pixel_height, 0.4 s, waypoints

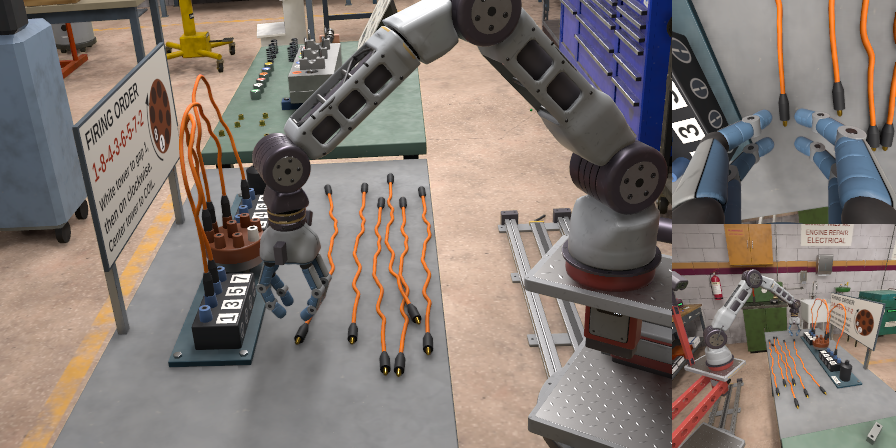R -118 704 1167, 0 100 0, 96 0 -28, 24, tips 18 -20 147, 18 20 146, -18 20 147, -18 -20 146. Base. Camera 773, -3 43 90, 100 8 0

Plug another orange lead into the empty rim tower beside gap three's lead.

R302326014500496500501i500501500m500500500r500500500 B500500500
